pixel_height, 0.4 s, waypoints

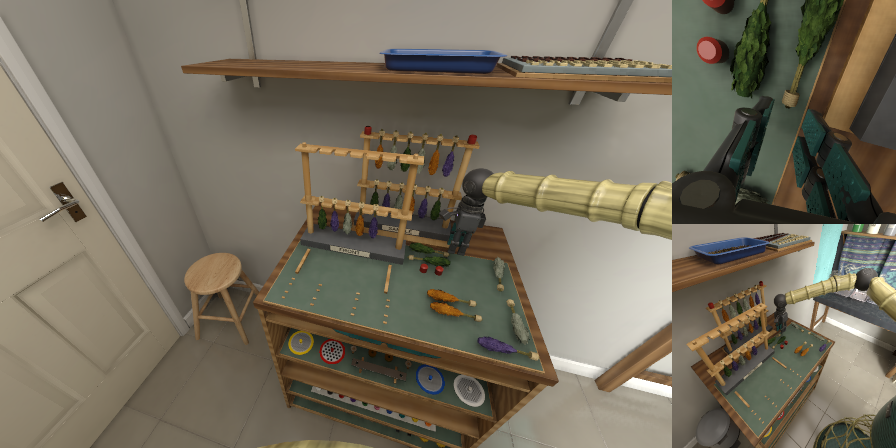R 405 581 656, 0 100 0, 29 0 96, 32. Camera 647, 0 60 80, 100 0 0

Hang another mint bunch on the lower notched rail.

R453252028500499500500
